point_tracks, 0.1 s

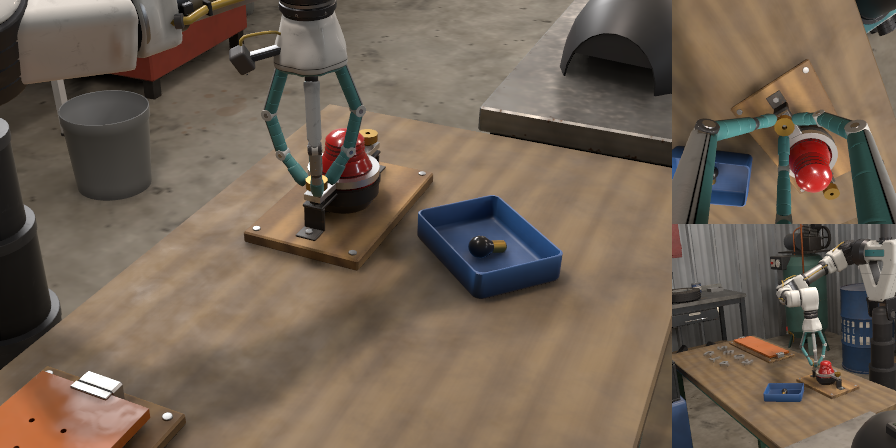R -22 -52 1070, 3 83 56, -4 -55 83, 22, tips 0 -17 200, 15 9 200, -15 9 200. Camera 577, -1 -86 -51
0: (310.9, 83.1, 1.004)
1: (316.2, 187.4, 1.053)
2: (315.5, 168.8, 1.088)
3: (0.000, -0.017, 0.200)
4: (0.015, 0.009, 0.200)
5: (-0.015, 0.009, 0.200)

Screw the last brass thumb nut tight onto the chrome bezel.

0: (311.0, 77.9, 1.001)
1: (324.0, 181.9, 1.051)
2: (307.9, 164.9, 1.084)
3: (0.000, -0.018, 0.200)
4: (0.016, 0.009, 0.200)
5: (-0.016, 0.010, 0.200)
